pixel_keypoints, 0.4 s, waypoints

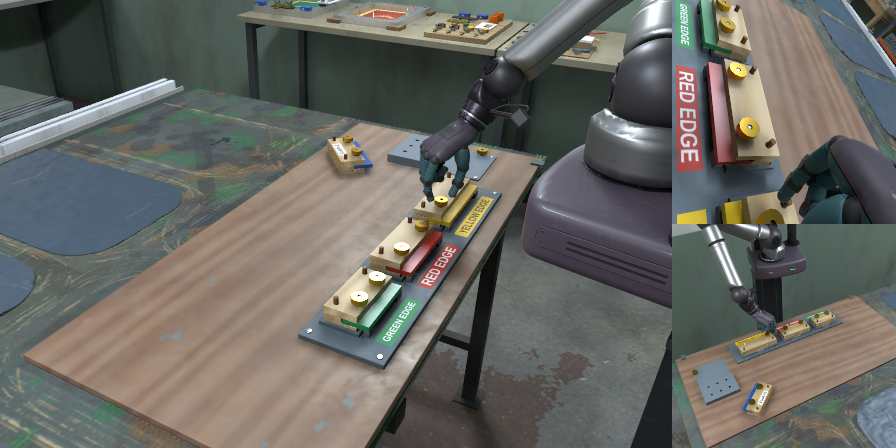R 201 -59 1168, -1 86 51, -93 18 -33, 18, tips 15 23 124, 15 70 125, 7 43 74, -10 40 66, -21 39 59. Base. Camera 602, 1 -87 -50

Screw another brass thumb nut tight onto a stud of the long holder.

R611366505604446515604462493t500500500i500500500m500500500r500500500l500500500 B500500500
